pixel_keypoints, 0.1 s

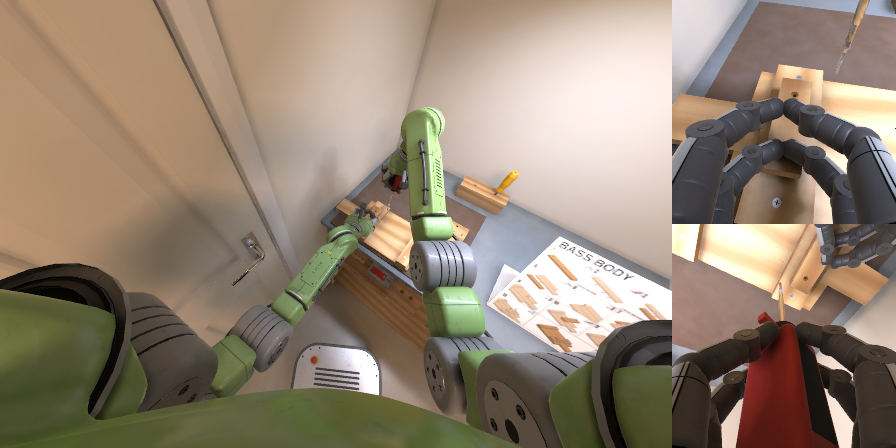R 200 -138 744, 2 32 95, -98 -16 7, 10, tips 20 -10 143, 18 16 145, -18 25 146, -18 -21 145. L 121 -28 857, 42 -31 85, 87 41 -27, 0, tips 18 6 146, 18 -7 146, -18 -6 146, -18 7 146. Base. Camera 793, 0 -55 -84

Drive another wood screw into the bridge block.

R559406512553437511547436509t497523487i501459472m501457477r501543475 L520504502533490502528487502t500498499i500503498m500504499r500496498 B500500500
